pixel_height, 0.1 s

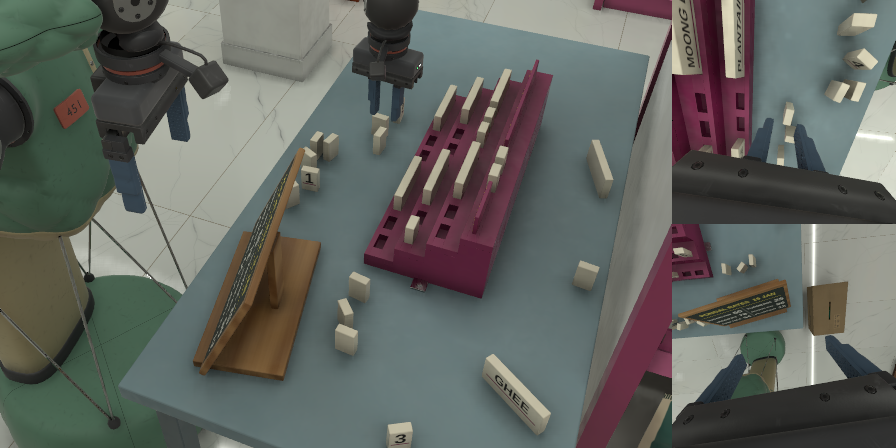R -188 515 610, 0 100 0, -24 0 -97, 110. L 90 781 1074, 1 100 0, -88 1 47, 30. Base. Camera 877, 0 70 71, 100 0 0

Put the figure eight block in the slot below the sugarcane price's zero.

R158164361500500500500 L380117077500500500500 B500500500
